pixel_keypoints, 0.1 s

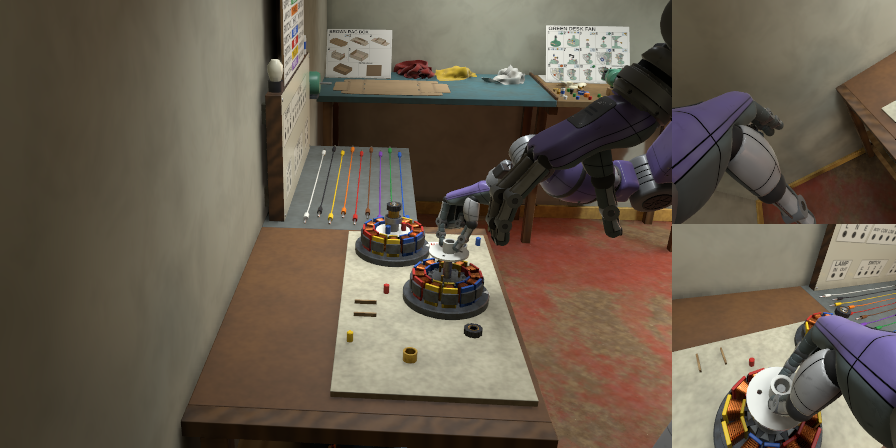R 222 35 1314, -29 95 13, -65 -30 70, 11, tips 15 28 124, 15 63 125, 6 45 62, -10 43 56. L 223 2 684, -1 92 40, 100 1 0, 96, tips 15 12 123, 21 -106 124, 4 -106 125, -13 -107 122. Base. Camera 684, 1 -92 -39

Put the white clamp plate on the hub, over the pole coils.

R631442502616532505608526499t501515495i502486495r500500500 L734328500 B500500500
